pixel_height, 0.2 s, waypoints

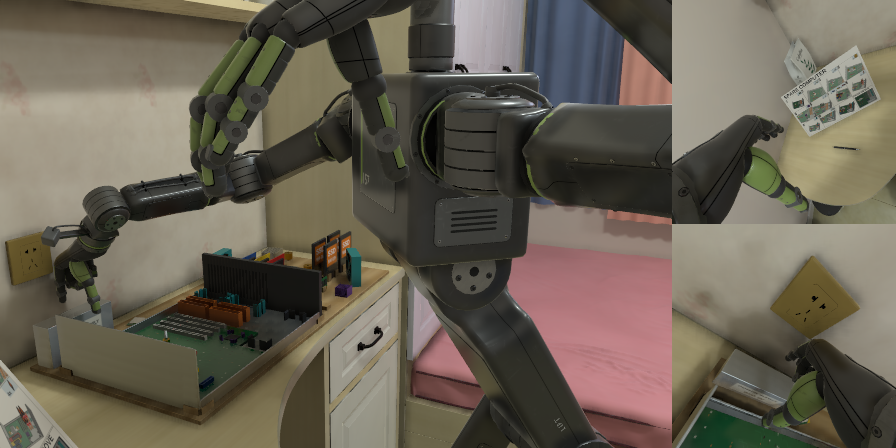R -501 423 1062, 2 100 3, -85 0 53, 60, tips 15 -4 125, 15 100 126, 6 44 74, -10 40 66, -21 39 60. L -19 58 372, -1 100 2, 97 0 24, 96, tips 15 12 123, 21 -106 124, 4 -106 125, -13 -107 122, -28 -104 102. Base. Camera 531, 0 25 97, 100 1 0

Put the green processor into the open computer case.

R092296106499529501485t500511494i500489497m500500500r500500500l501500499 L307166474500500500500 B500500500
